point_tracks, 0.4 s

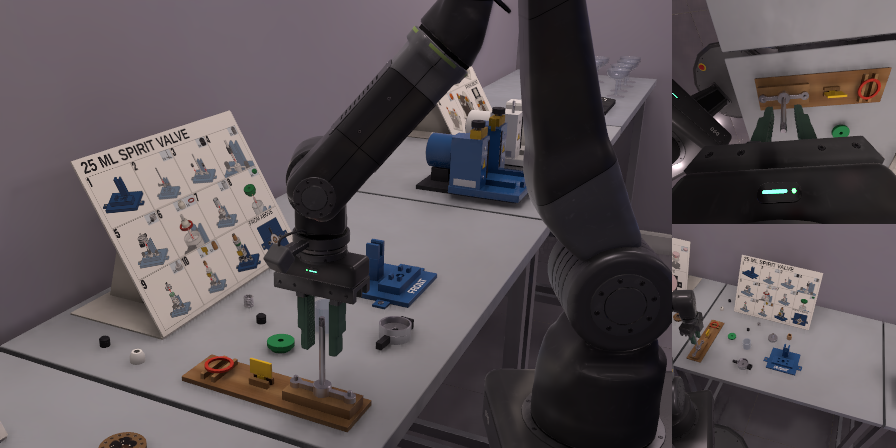R -18 149 995, 0 94 34, -89 -16 43, 29. Base. Camera 578, 0 -94 -34
0: (320.4, 252.9, 0.954)
1: (337.9, 344.8, 0.984)
2: (304.1, 336.2, 1.006)
base: (0.000, 0.000, 0.000)

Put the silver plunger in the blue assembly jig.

0: (320.5, 254.2, 0.954)
1: (327.7, 343.4, 0.990)
2: (313.9, 339.9, 0.999)
